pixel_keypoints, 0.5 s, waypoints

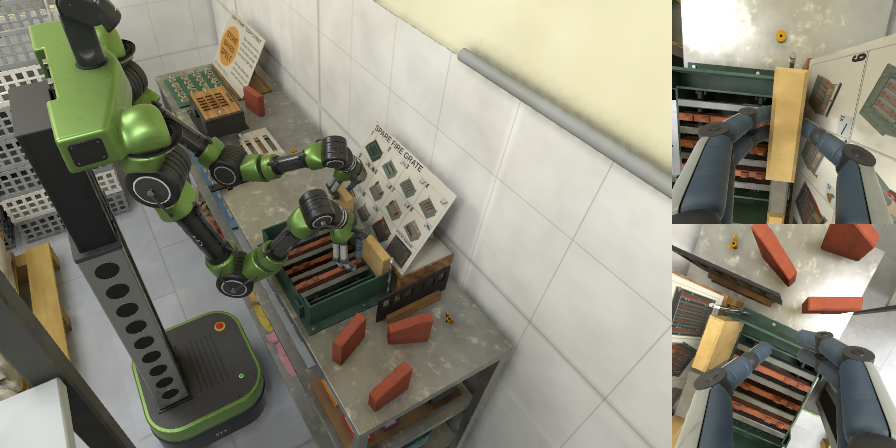R 48 97 1317, 25 78 57, -53 60 -60, 27, tips 0 -23 145, 12 22 146, -12 22 146. L 17 -104 1578, -18 54 82, 87 -30 39, 24, tips 0 23 145, 12 -18 146, -12 -18 146. Base. Camera 1247, 1 -70 -71

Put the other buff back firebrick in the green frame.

R506500500t500500499i500500500m500500500 L511432521508463518500468522t500480491i500518493m500518493 B500500500
